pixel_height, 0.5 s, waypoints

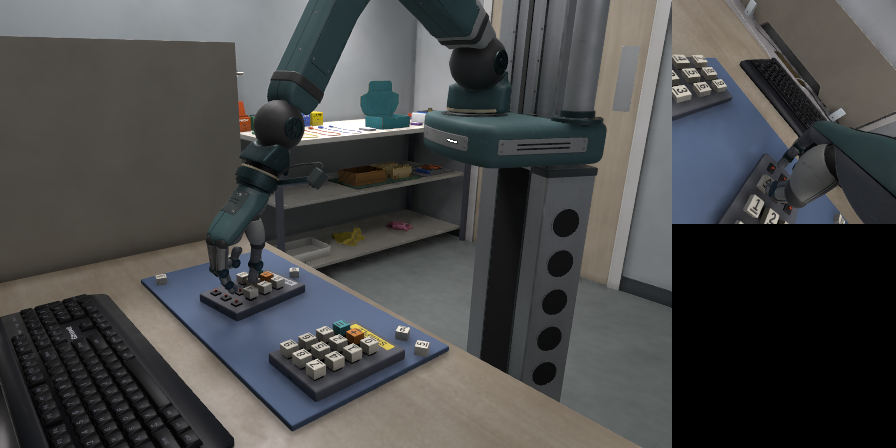R -141 306 691, 5 99 12, -69 12 -71, 11, tips 15 28 125, 16 65 125, 6 43 74. Camera 365, 0 30 95, 100 0 0

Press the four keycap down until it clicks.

R236291042492500508501t500500500i500500500m500500500
